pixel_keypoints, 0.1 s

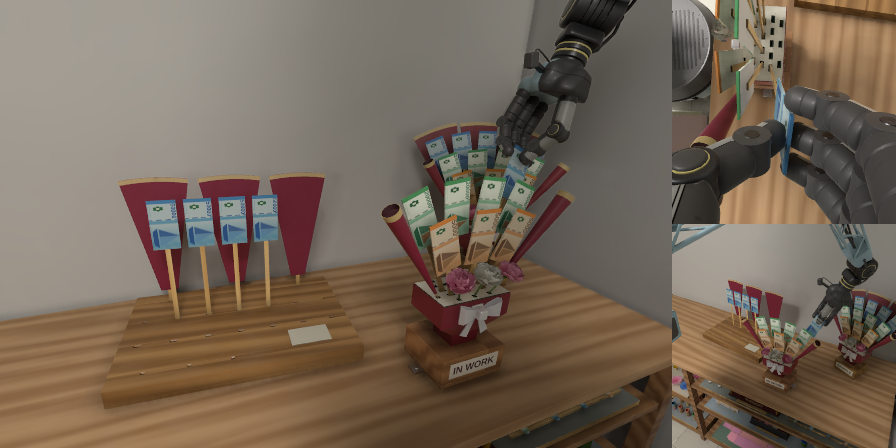R 361 -137 701, -39 91 13, -39 -29 87, 0, tips 0 -9 175, 30 9 177, 0 10 178, -30 9 177. Base. Camera 490, 3 -94 -33

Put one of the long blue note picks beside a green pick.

R712309499690399495678397502t500513494i500495498m500489495r500494497 B500500500
